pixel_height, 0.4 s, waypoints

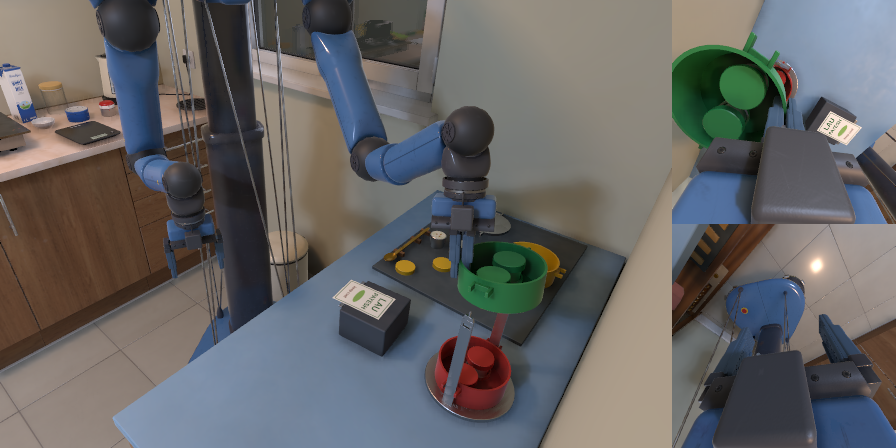R -305 637 814, 0 100 0, -93 0 -37, 94. L 218 444 574, 5 95 -30, -94 14 31, 7. Base. Camera 716, 1 53 85, 100 -3 0

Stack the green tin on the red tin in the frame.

R197265079 L447322145511503509493 B500500500
